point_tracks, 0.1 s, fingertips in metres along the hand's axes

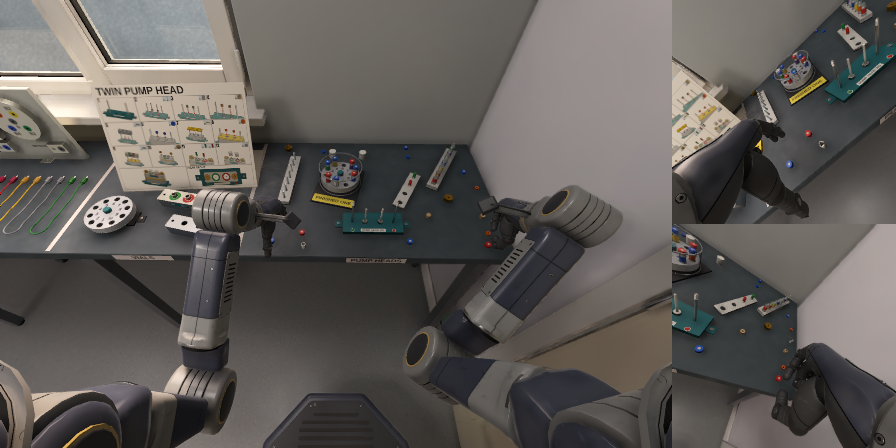R 349 28 616, 0 62 79, 27 -76 59, 6, tips 17 31 106, 18 62 108, 7 43 74, -9 41 67, -21 39 59. L -147 22 668, 0 62 78, -15 77 -61, 96, tips 15 11 123, 24 -103 125, 6 -105 125, -10 -40 66, -21 -39 60. Base. Head 0 52. Camera 635, 0 -61 -79
0: (521.3, 198.4, 0.521)
1: (493.0, 240.3, 0.608)
2: (492.3, 231.0, 0.624)
3 thumb: (0.017, 0.031, 0.106)
4 index: (0.018, 0.062, 0.108)
5 middle: (0.007, 0.043, 0.074)
6 ring: (-0.009, 0.041, 0.067)
7 little: (-0.021, 0.039, 0.059)
10: (263.9, 197.7, 0.574)
11: (266.6, 252.6, 0.633)
12: (280.4, 214.1, 0.704)
13 thumb: (0.015, 0.011, 0.123)
14 index: (0.024, -0.103, 0.125)
15 middle: (0.006, -0.105, 0.125)
16 ring: (-0.010, -0.040, 0.066)
17 little: (-0.021, -0.039, 0.060)
base: (0.000, 0.000, 0.000)
head: (0.001, 0.907)

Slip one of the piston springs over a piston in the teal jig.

0: (521.3, 198.4, 0.522)
1: (493.0, 240.3, 0.608)
2: (492.3, 230.9, 0.624)
3 thumb: (0.018, 0.031, 0.106)
5 middle: (0.007, 0.044, 0.074)
10: (266.8, 193.4, 0.569)
11: (269.2, 244.9, 0.634)
12: (282.9, 214.3, 0.691)
13 thumb: (0.015, -0.003, 0.124)
14 index: (0.024, -0.089, 0.126)
15 middle: (0.006, -0.092, 0.125)
16 ring: (-0.010, -0.040, 0.067)
